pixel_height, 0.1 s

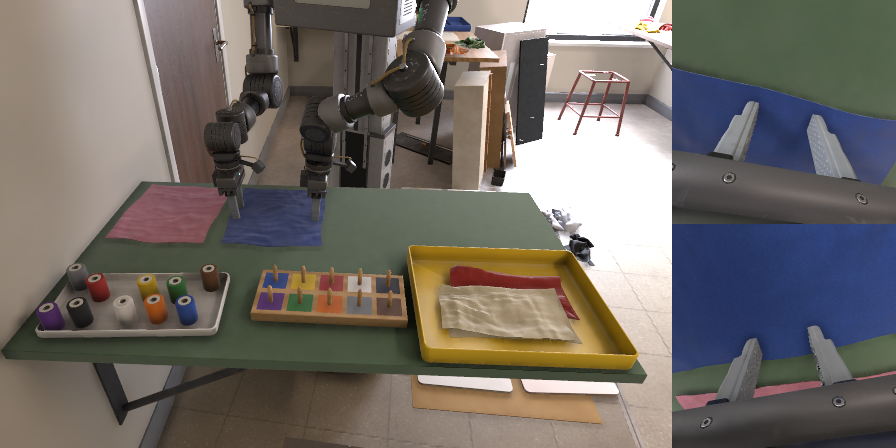R -258 646 1038, 7 100 0, -2 0 -100, 47. L -46 646 1033, -7 100 0, -2 0 -100, 50. Base. Camera 664, 1 55 83, 100 -1 0

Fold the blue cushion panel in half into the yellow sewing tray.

R237209014 L314210015 B500500500
